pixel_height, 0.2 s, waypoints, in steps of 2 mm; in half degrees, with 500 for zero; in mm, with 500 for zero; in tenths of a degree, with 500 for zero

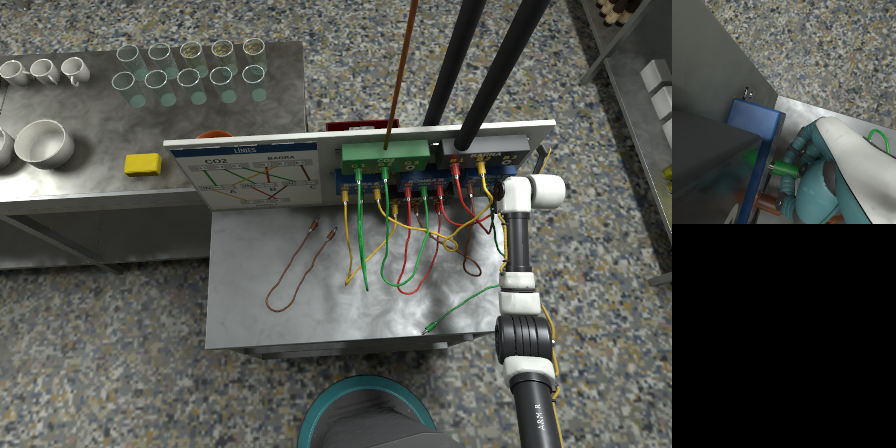R 383 985 472, -65 64 41, 70 71 1, 2, tips 12 36 104, 18 59 107, 6 45 62, -10 44 56, -22 42 51. Base. Camera 2003, -1 93 36, 100 1 0

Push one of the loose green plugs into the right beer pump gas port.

R482190511503498500498t508519489i505479485m500500499r500500499l500500500 B501500500
